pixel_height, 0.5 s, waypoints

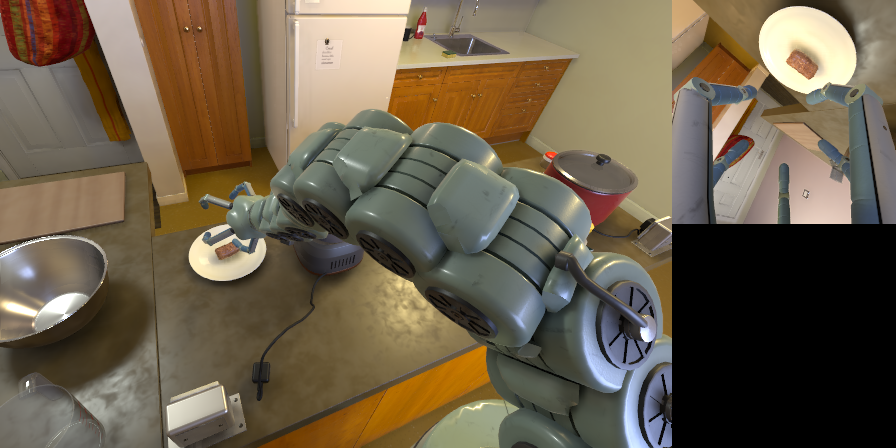R -206 562 559, -54 63 55, -83 -30 -47, 104, tips 0 -65 192, 53 -17 192, 32 44 192, -32 45 192, -53 -17 192. Camera 755, 7 70 71, 100 -10 0

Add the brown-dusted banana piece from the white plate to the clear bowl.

R228230148490513466480t500510500i497501500m499498500r501497500l503501500
